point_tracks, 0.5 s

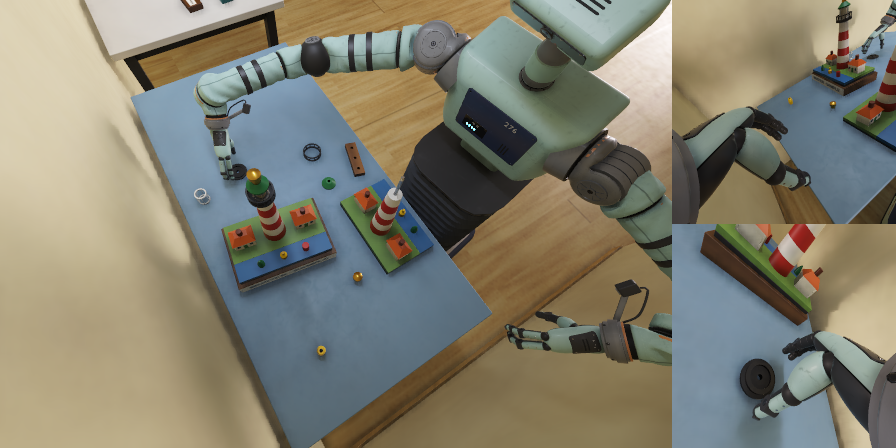R -310 -179 899, -4 39 92, 3 92 -39, 78, tips 12 -6 105, 18 85 105, 4 85 105. L 372 193 588, -21 -1 98, 92 -35 20, 60, tips 13 -3 104, 18 -76 106, 3 -75 105. Base. Camera 819, 5 -39 -92
0: (218.4, 136.4, 0.789)
1: (232.6, 149.4, 0.918)
2: (229.1, 177.0, 0.880)
3: (0.012, -0.006, 0.105)
4: (0.018, 0.085, 0.105)
5: (0.004, 0.085, 0.105)
10: (589.5, 347.6, 0.470)
11: (541.6, 313.5, 0.595)
12: (509.2, 330.4, 0.580)
13: (0.013, -0.003, 0.104)
14: (0.018, -0.076, 0.106)
15: (0.003, -0.075, 0.105)
base: (0.000, 0.000, 0.000)

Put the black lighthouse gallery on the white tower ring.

0: (222.7, 142.5, 0.810)
1: (235.8, 155.4, 0.937)
2: (232.7, 180.3, 0.902)
3: (0.012, -0.002, 0.105)
4: (0.018, 0.081, 0.106)
5: (0.004, 0.082, 0.105)
10: (589.4, 347.7, 0.470)
11: (541.6, 313.6, 0.595)
12: (509.0, 330.6, 0.580)
14: (0.018, -0.075, 0.106)
